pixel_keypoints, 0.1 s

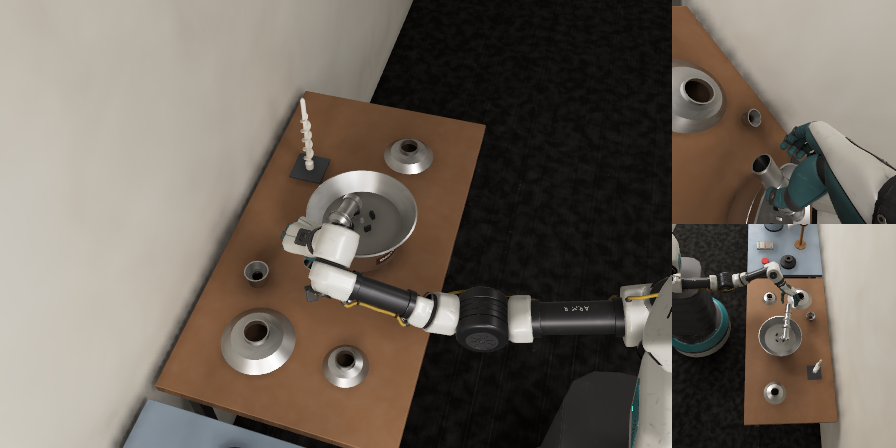R -55 60 1465, 22 22 95, -90 -32 29, 57, tips 15 11 124, 22 83 125, 4 83 125, -13 84 122, -28 85 109. Base. Camera 1397, -4 -61 -79

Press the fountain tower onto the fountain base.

R460529515491554513460537513t500500500i500500500m500500500r500500500l500500500 B500500500
